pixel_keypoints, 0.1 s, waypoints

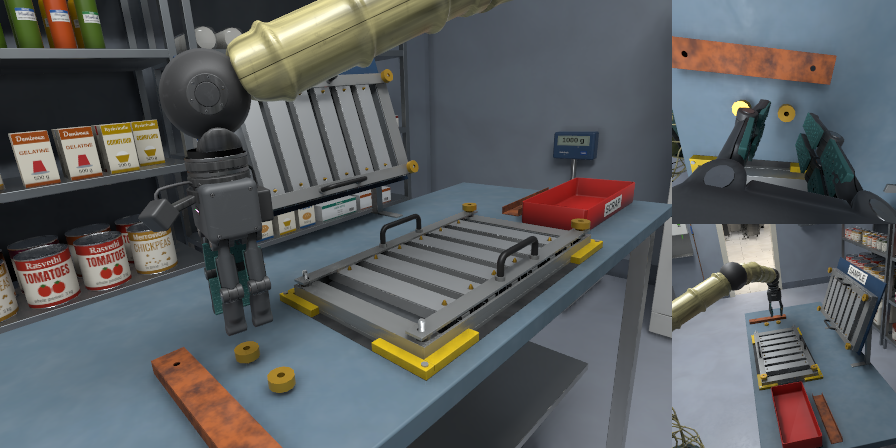R -111 92 483, 8 95 29, -49 -21 84, 46. Base. Camera 295, -8 -95 -29

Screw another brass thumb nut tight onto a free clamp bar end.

R391496520415659519398625517 B500500500
